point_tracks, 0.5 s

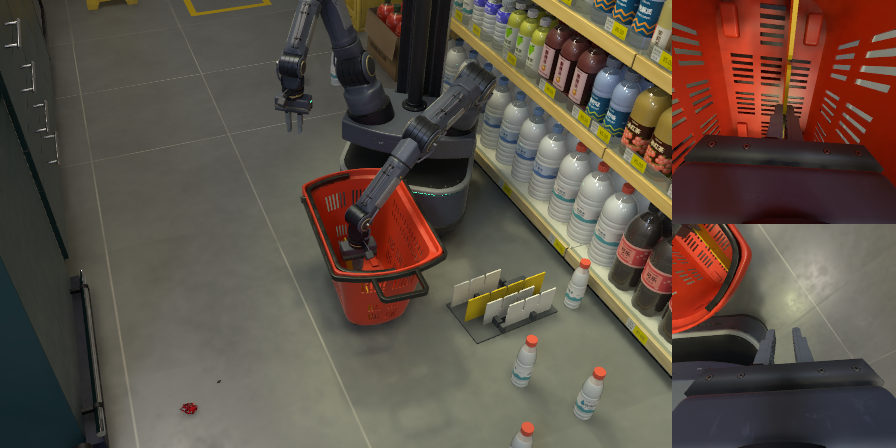R -134 -311 2148, 0 75 66, -97 -17 19, 24. L 71 150 2160, 0 75 66, -96 18 -20, 3. Base. Camera 1664, 0 -75 -66
0: (292.3, 94.8, 2.068)
1: (300.3, 128.3, 2.143)
2: (287.4, 126.4, 2.152)
10: (357.4, 242.1, 2.081)
11: (353.2, 269.7, 2.158)
12: (360.0, 268.3, 2.162)
base: (0.000, 0.000, 0.000)

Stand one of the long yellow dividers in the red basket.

0: (292.3, 94.8, 2.068)
1: (300.3, 128.3, 2.144)
2: (287.4, 126.4, 2.152)
10: (357.0, 243.3, 2.086)
11: (350.6, 271.5, 2.160)
12: (362.1, 269.2, 2.168)
base: (0.000, 0.000, -0.001)
